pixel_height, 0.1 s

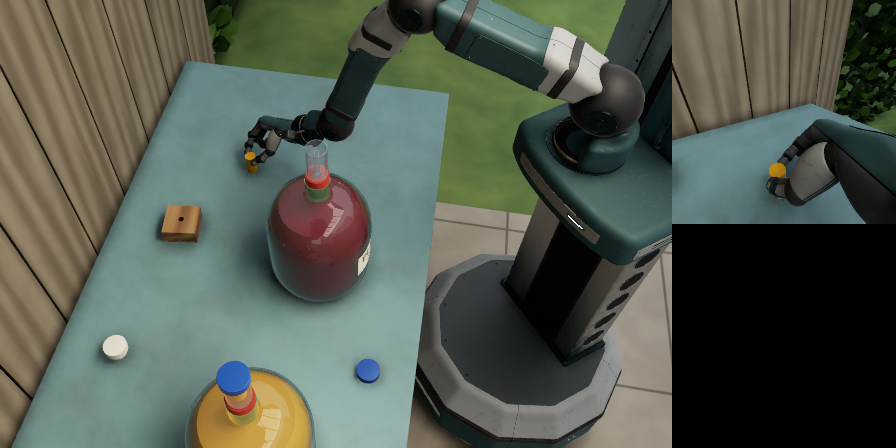R -187 1157 1012, -60 74 -29, -47 -3 88, 8, tips 16 30 123, 15 63 125, 6 44 66. Base. Camera 1202, 0 81 58, 100 0 0

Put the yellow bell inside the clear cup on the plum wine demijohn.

R251155045500500500492t501508498i501492498m500500498
